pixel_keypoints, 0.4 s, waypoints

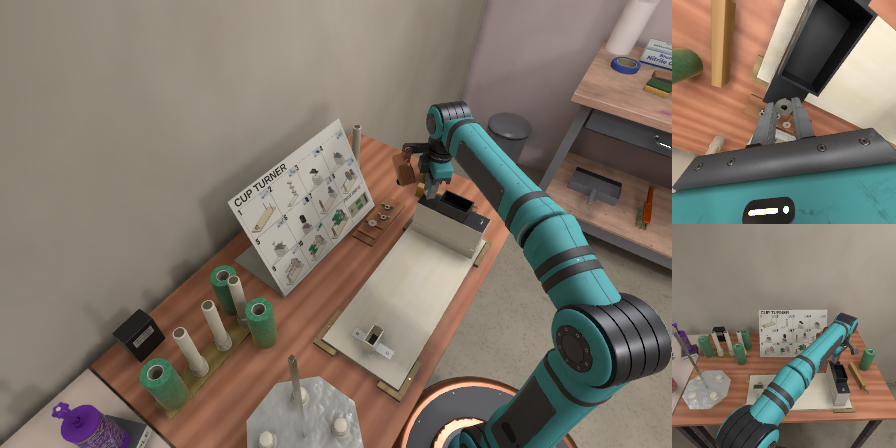R 255 -92 1118, -2 65 76, 9 76 -65, 22. Base. Camera 948, 2 -65 -76

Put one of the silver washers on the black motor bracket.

R600402508590449501592457513 B500500500
